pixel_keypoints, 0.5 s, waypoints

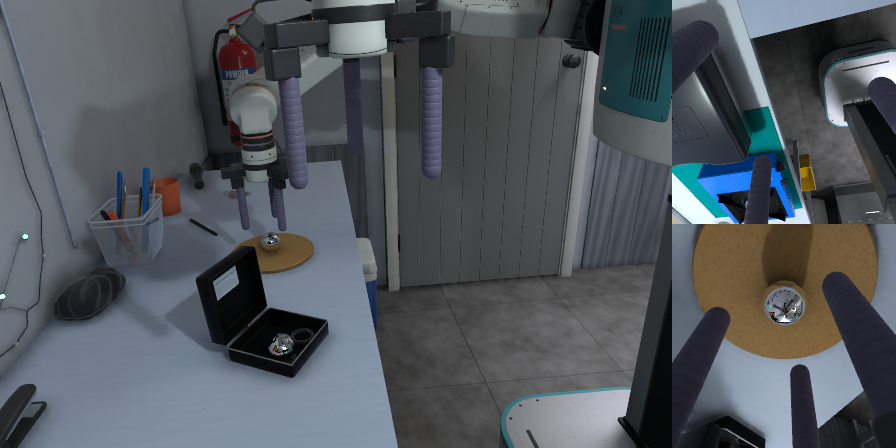R -142 -7 1034, 6 92 39, 23 -39 89, 76. L 24 -59 459, 7 92 39, -4 -39 92, 116. Camera 465, -7 -92 -39

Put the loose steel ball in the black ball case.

R426438515427531522440506508 L517196500518378500532438500
